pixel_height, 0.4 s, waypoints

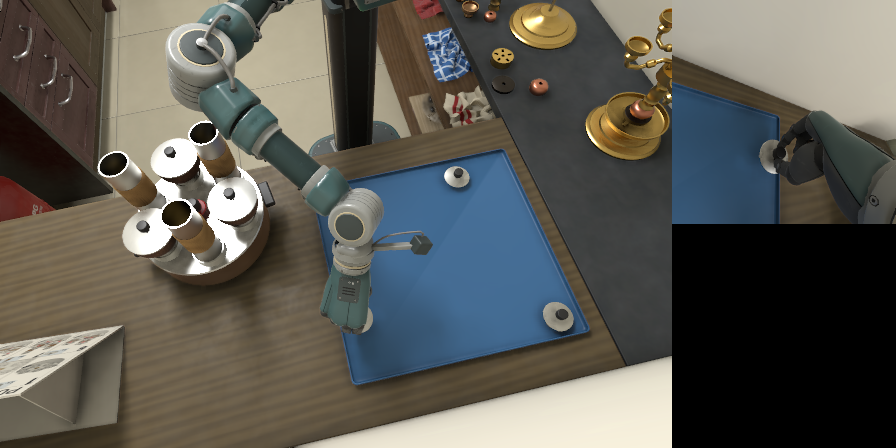R -1 738 162, 0 100 0, -18 0 -98, 4, tips 13 33 123, 19 60 125, 6 44 70, -10 40 62, -21 39 56. Base. Camera 811, -5 90 43, 100 5 0

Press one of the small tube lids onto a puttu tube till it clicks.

R345293189500502500496t505524490i502474488m500500496r500501496l500500497 B500500500
